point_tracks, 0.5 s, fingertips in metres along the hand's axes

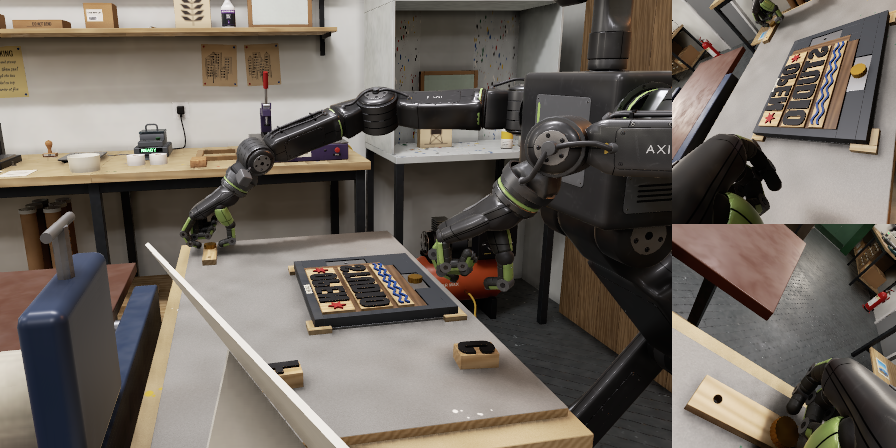R -269 54 1234, 1 97 26, -100 3 -8, 21, tips 17 22 107, 17 72 108, 6 44 75, -10 40 67, -21 39 59. L 176 85 756, 2 97 26, 82 13 -55, 21, tips 16 -22 107, 17 -71 108, 6 -44 74, -10 -40 66, -21 -39 59. Base. Camera 386, -2 -97 -26
0: (205.6, 193.3, 1.203)
1: (219.2, 247.8, 1.236)
2: (200.0, 248.5, 1.232)
3 thumb: (0.017, 0.022, 0.107)
4 index: (0.017, 0.072, 0.108)
5 middle: (0.006, 0.044, 0.075)
6 ring: (-0.010, 0.040, 0.067)
7 little: (-0.021, 0.039, 0.059)
10: (473.0, 198.2, 0.725)
11: (484.1, 290.4, 0.745)
12: (454.6, 284.4, 0.768)
13 thumb: (0.016, -0.022, 0.107)
14 index: (0.017, -0.071, 0.108)
15 middle: (0.006, -0.044, 0.074)
16 ring: (-0.010, -0.040, 0.066)
17 little: (-0.021, -0.039, 0.059)
base: (0.000, 0.000, 0.000)

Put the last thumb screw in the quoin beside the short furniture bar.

0: (205.6, 194.1, 1.203)
1: (217.3, 248.5, 1.236)
2: (201.7, 249.1, 1.233)
3 thumb: (0.017, 0.025, 0.107)
4 index: (0.018, 0.063, 0.108)
5 middle: (0.006, 0.044, 0.074)
6 ring: (-0.010, 0.040, 0.066)
10: (473.0, 198.3, 0.725)
11: (484.3, 290.5, 0.745)
12: (454.4, 284.4, 0.768)
15 middle: (0.006, -0.044, 0.073)
16 ring: (-0.010, -0.040, 0.065)
